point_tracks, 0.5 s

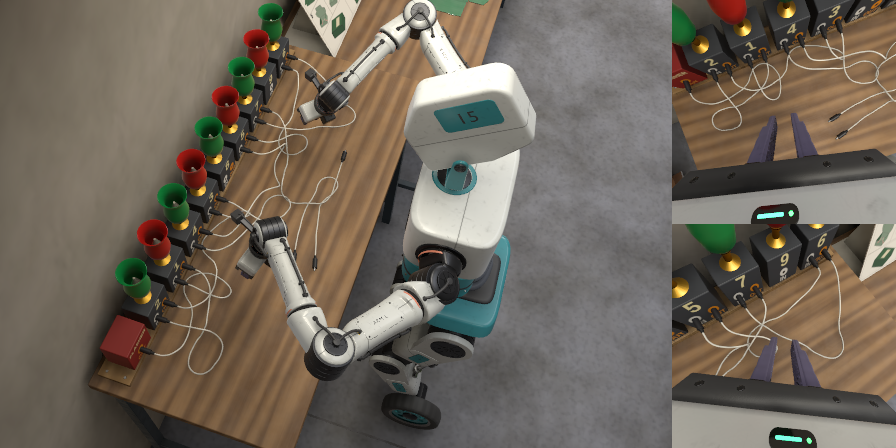R -74 -308 2120, -27 8 96, 86 -42 28, 26. L -210 108 1803, -27 35 90, 51 -73 44, 27. Base. Camera 1804, 3 -50 -87
0: (319.8, 107.2, 2.005)
1: (302.3, 119.6, 2.113)
2: (316.3, 113.6, 2.126)
10: (258.0, 251.6, 1.695)
11: (254.8, 259.9, 1.813)
12: (244.1, 274.3, 1.792)
base: (0.000, 0.000, 0.000)

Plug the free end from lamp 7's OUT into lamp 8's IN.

0: (337.7, 131.5, 1.997)
1: (330.7, 137.2, 2.118)
2: (346.6, 139.2, 2.116)
10: (258.0, 251.7, 1.695)
11: (254.8, 259.9, 1.813)
12: (244.1, 274.3, 1.793)
